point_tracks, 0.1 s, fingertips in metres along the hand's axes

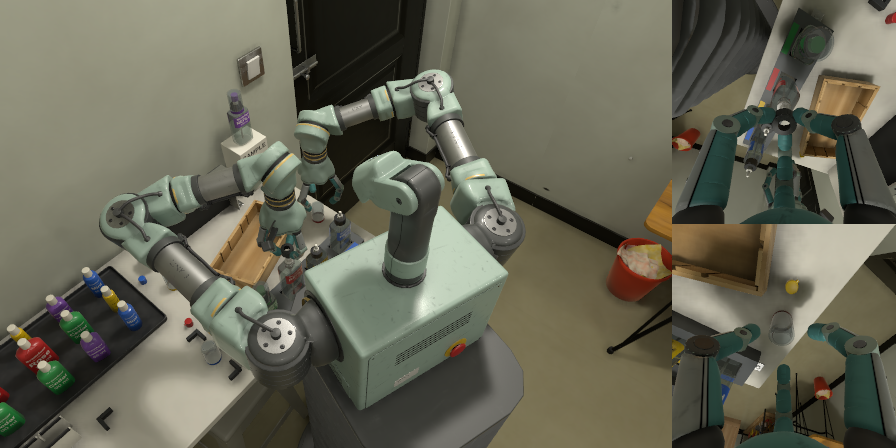R -48 -70 1335, 2 64 77, 61 -61 50, 62, tips 0 -39 147, 34 19 147, -34 19 146. L -106 53 1082, 1 66 75, -96 22 -17, 23, tips 0 20 146, 17 -9 146, -17 -8 145. Base. Camera 1958, -2 -64 -77
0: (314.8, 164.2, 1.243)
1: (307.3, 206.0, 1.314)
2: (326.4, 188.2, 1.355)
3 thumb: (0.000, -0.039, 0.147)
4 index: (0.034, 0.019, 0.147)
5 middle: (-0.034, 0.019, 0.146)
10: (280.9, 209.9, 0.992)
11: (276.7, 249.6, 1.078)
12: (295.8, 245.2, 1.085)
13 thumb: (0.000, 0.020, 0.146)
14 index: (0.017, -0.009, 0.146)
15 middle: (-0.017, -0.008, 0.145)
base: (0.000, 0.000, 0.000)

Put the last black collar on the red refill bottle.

0: (314.8, 164.2, 1.243)
1: (307.4, 206.0, 1.314)
2: (326.5, 188.1, 1.355)
10: (281.2, 213.5, 1.000)
11: (280.9, 252.6, 1.087)
12: (292.5, 248.5, 1.094)
13 thumb: (0.000, 0.013, 0.143)
14 index: (0.007, -0.003, 0.141)
15 middle: (-0.007, -0.003, 0.141)
